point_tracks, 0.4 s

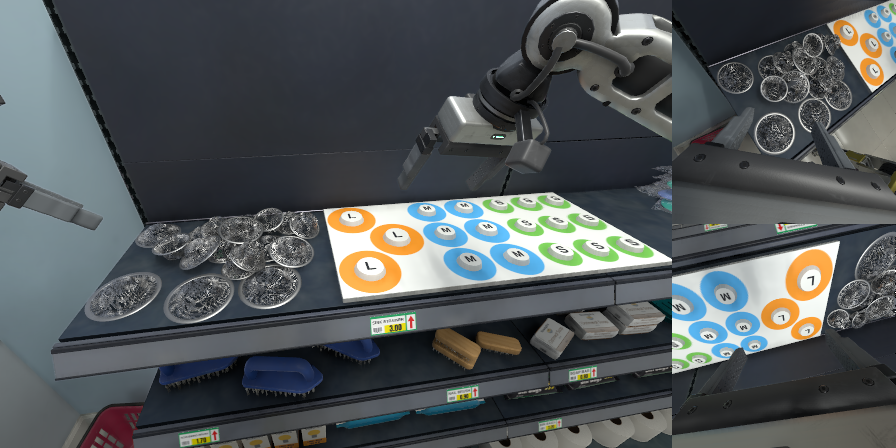R 158 -65 415, -21 51 83, -97 2 -26, 110. L -364 -15 393, 44 41 80, 80 22 -56, 81. Base. Head -10 33. Camera 1372, 0 -84 -54
0: (496.3, 111.6, 0.315)
1: (476.8, 180.4, 0.432)
2: (401.2, 178.9, 0.398)
10: (-54.4, 162.2, 0.298)
11: (88.6, 219.7, 0.365)
12: (68.0, 205.7, 0.421)
base: (0.000, 0.000, 0.000)
head: (-0.174, 0.575)

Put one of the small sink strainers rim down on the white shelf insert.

0: (496.3, 111.7, 0.315)
1: (476.7, 180.4, 0.432)
2: (401.2, 178.9, 0.398)
10: (49.8, 155.5, 0.385)
11: (127.0, 225.4, 0.427)
12: (126.1, 202.7, 0.500)
